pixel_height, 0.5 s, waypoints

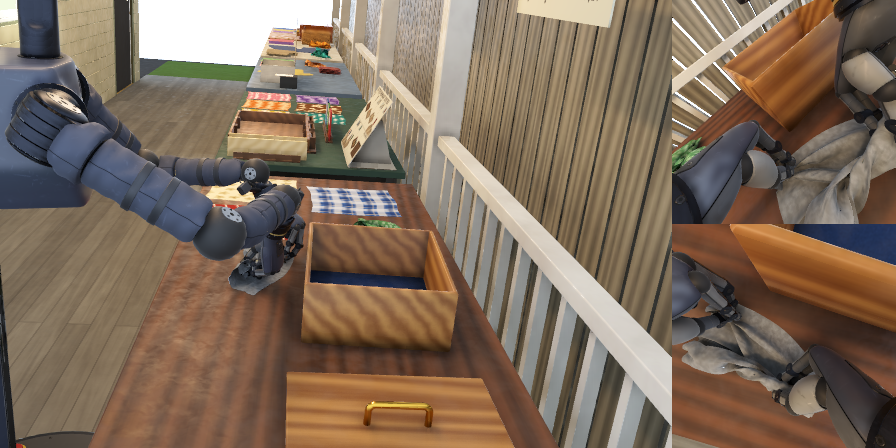R -160 652 1510, -75 55 36, 56 82 -8, 0, tips 18 38 125, 24 51 126, 5 45 123, -11 43 56, -22 42 51. L -76 664 1626, -1 99 -14, -94 4 33, 0, tips 14 -39 125, 23 -48 125, 6 -50 126, -10 -41 57, -22 -41 51. Base. Camera 686, 3 33 94, 100 -8 0

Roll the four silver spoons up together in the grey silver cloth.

R246265035501500499500t499519493i497488495m500496498r500500500l500500500 L284250033497498498500t503481493i498508496m499508496r500497498l500500500 B500500500
